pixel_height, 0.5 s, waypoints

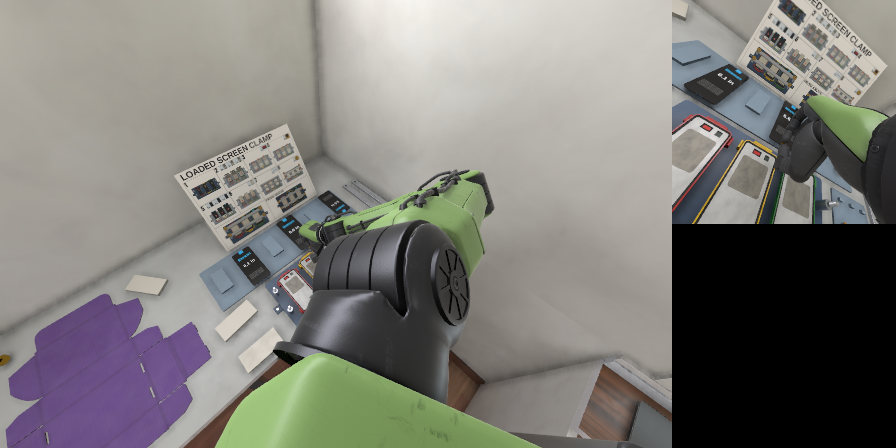R -82 702 442, -5 100 5, -68 -7 73, 0, tips 18 35 106, 19 55 108, 7 44 65, -10 42 57. Base. Head -68 53. Camera 782, 0 79 61, 100 0 0

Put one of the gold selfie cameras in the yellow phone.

R311254026500500500500t501504499i501496498m500501499r500501500 B500500500 E501500
